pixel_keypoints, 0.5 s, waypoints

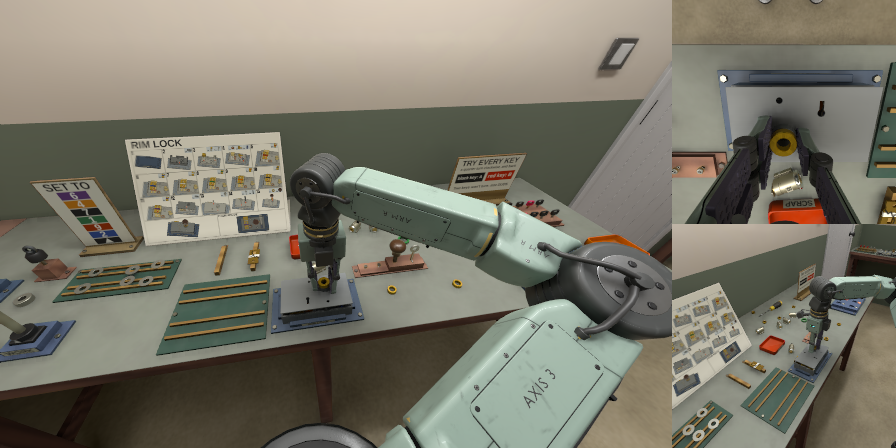R -27 126 527, 0 79 62, -99 9 -12, 24. Base. Camera 491, 0 -79 -61

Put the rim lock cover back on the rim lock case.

R485530513494587511480590514 B500500500
